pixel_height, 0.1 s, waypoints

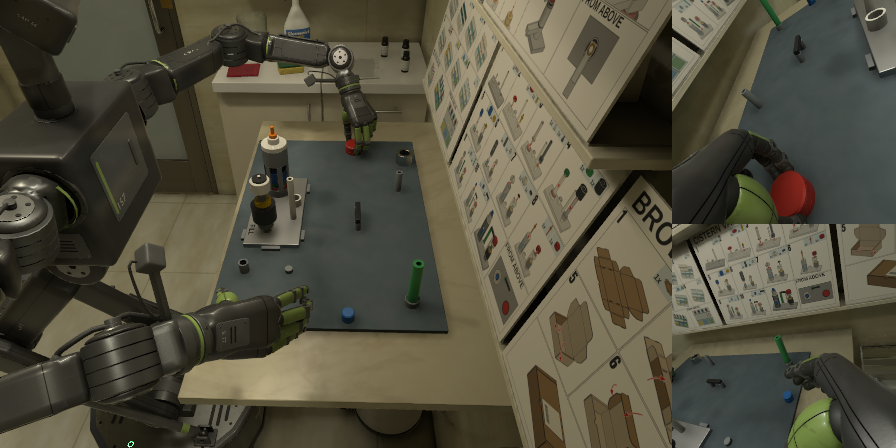R -107 494 399, 1 57 82, 100 1 -2, 96, tips 15 -12 123, 21 106 124, 4 106 125, -13 107 122, -28 104 102. L 48 641 1040, 0 100 1, -47 0 88, 40, tips 15 -17 125, 24 -72 126, 7 -73 126, -10 -41 65, -21 -39 58. Base. Camera 674, 0 67 74, 100 0 0

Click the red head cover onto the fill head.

R261294180499500500500t500500500 L354143034501499500484t501480496i499510498m499510496r500500497l500500498 B500500500
